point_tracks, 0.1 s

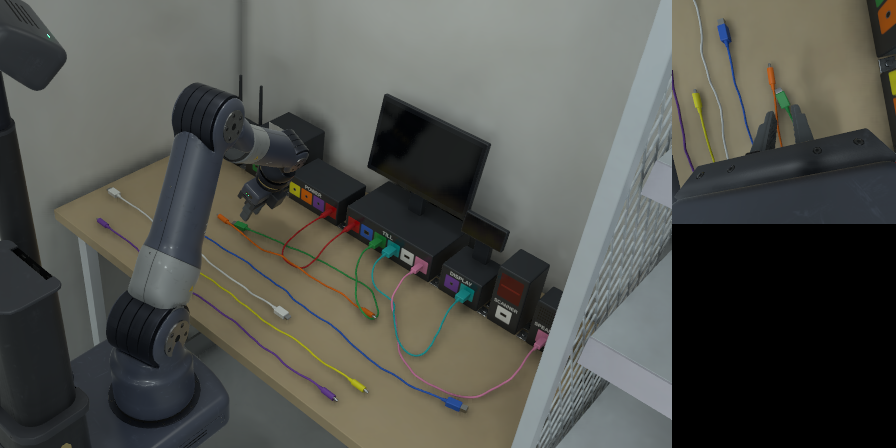R -187 -27 1818, -41 53 74, 62 -44 65, 24. Base. Camera 1969, 8 -79 -61
0: (269.1, 179.5, 1.728)
1: (243.5, 214.8, 1.803)
2: (257.0, 206.3, 1.832)
base: (0.000, 0.000, 0.000)

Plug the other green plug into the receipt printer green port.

0: (268.8, 181.0, 1.735)
1: (243.0, 216.8, 1.808)
2: (255.9, 207.9, 1.838)
